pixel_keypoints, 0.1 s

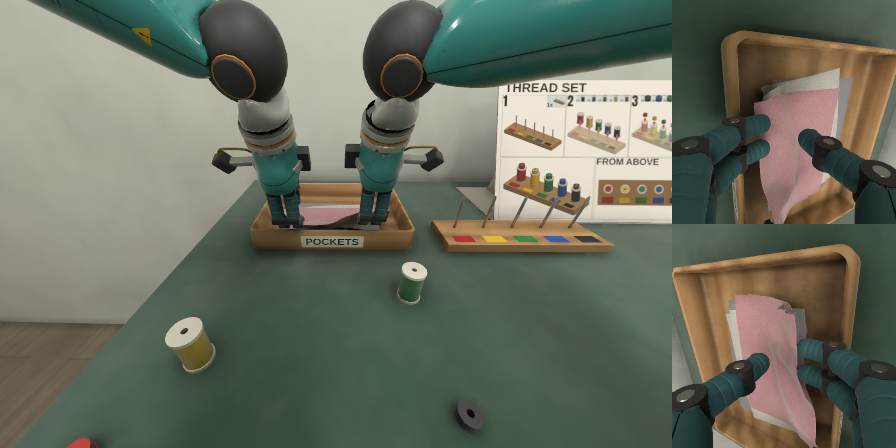R 56 -33 403, -2 49 87, 0 87 -49, 22, tips 0 -21 145, 12 19 146, -12 19 146. L -74 -28 397, 2 49 87, 0 -87 49, 22, tips 0 20 145, 12 -19 147, -12 -19 147. Base. Head 3 32. Camera 259, 0 -85 -53

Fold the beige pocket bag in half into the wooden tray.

R544397470530459480533492470t500500500i500501500m500500500 L439399472458462482455496472t500501500i500500500m500500500 B500500500
